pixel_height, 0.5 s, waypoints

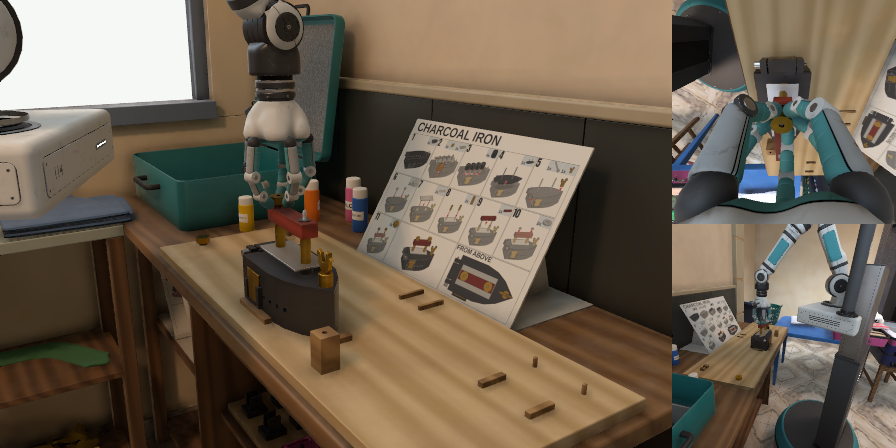R -90 239 948, 0 100 -2, 90 -1 -43, 19, tips 0 -17 145, 14 -6 145, 13 9 145, -7 18 146, -21 -7 147. Base. Camera 428, 0 29 96, 100 1 0

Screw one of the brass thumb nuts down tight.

R278196189500502500509t500494499i506499500m503505499r497504499l495498500 B500500500
